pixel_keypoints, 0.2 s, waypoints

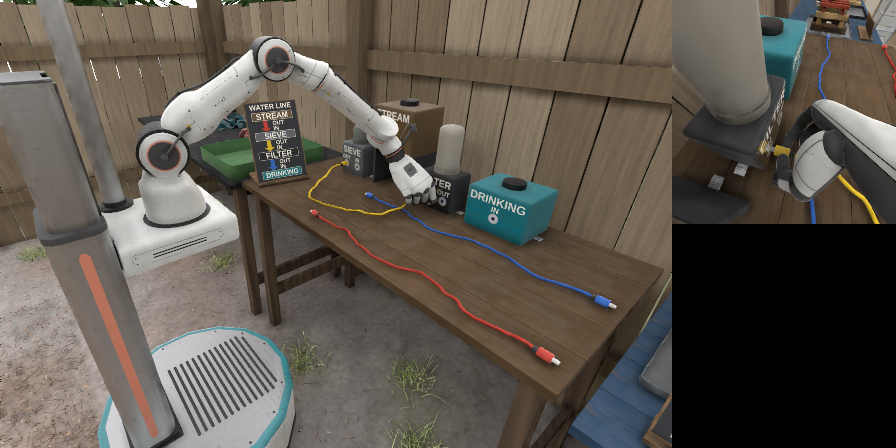R 301 -88 1300, 24 54 81, 56 60 -57, 3, tips 25 50 153, 25 83 157, 9 64 89, -14 62 79, -31 60 72. Base. Camera 579, -1 -88 -48

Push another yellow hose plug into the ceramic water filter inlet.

R582428501583458499585462503t501514494i504484492m500499500r500500500l501500500 B500500500
